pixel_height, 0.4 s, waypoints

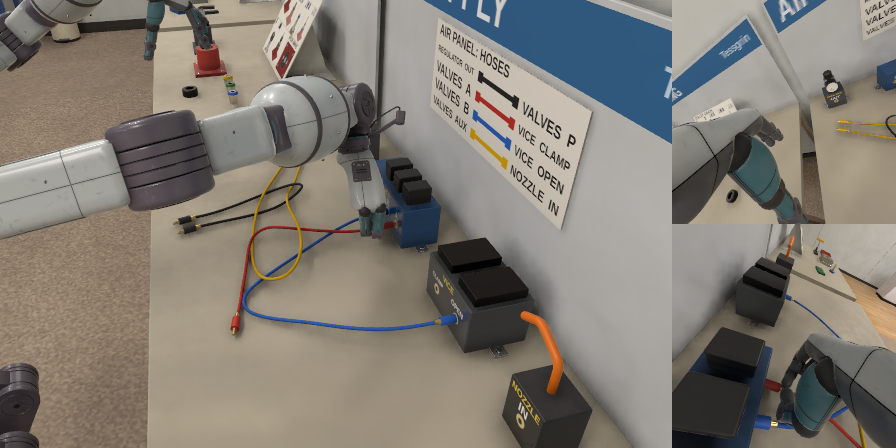R 72 646 926, 11 98 17, 5 16 -99, 0, tips 22 46 133, 28 67 135, 9 54 83. L -382 397 1337, 1 100 0, -80 1 -60, 119, tips 21 14 152, 30 -130 154, 6 -130 154. Base. Camera 678, 0 56 83, 100 1 0

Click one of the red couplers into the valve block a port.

R379228033500500500500t504515492i503486492m500500497 L177047280
